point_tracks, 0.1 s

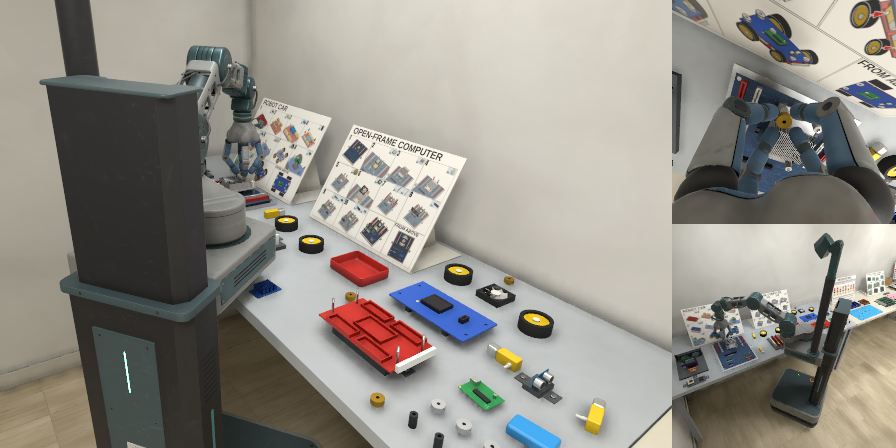R -303 -180 1636, -5 92 38, 29 38 -88, 28, tips 0 -24 157, 24 0 158, 0 24 157, -23 0 157. Base. Camera 558, 5 -92 -39
0: (241.9, 132.1, 1.590)
1: (241.7, 166.3, 1.657)
2: (243.7, 170.4, 1.615)
3: (0.000, -0.024, 0.157)
4: (0.024, 0.000, 0.158)
5: (0.000, 0.024, 0.157)
6: (-0.023, 0.000, 0.157)
base: (0.000, 0.000, 0.000)

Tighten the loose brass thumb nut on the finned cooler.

0: (241.8, 130.9, 1.589)
1: (240.1, 165.2, 1.654)
2: (245.3, 169.2, 1.615)
3: (0.000, -0.024, 0.158)
4: (0.024, 0.000, 0.157)
6: (-0.024, 0.000, 0.158)
base: (0.000, 0.000, -0.001)
